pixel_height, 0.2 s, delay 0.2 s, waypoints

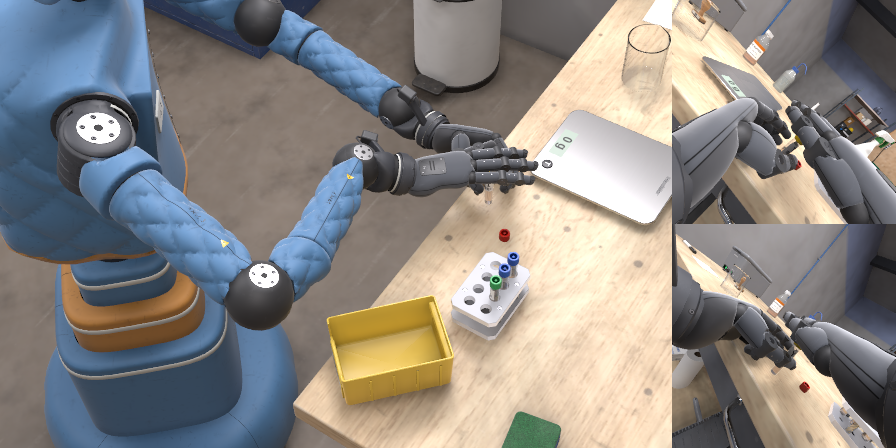R 126 1383 1143, 51 86 2, 86 -51 7, 28, tips 58 103 74, 33 143 97, 6 153 101, -22 144 97. L 147 1368 1153, 19 10 -98, -98 1 -19, 26, tips 17 -26 123, 25 -68 124, 6 -68 125, -13 -40 67. Camera 1409, -6 78 62, 100 7 0

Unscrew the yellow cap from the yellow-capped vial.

R476197018500500500499t500500500i500500500m500500500r500500500 L490182042501500501499t499500500i500500500m500501499r500500499
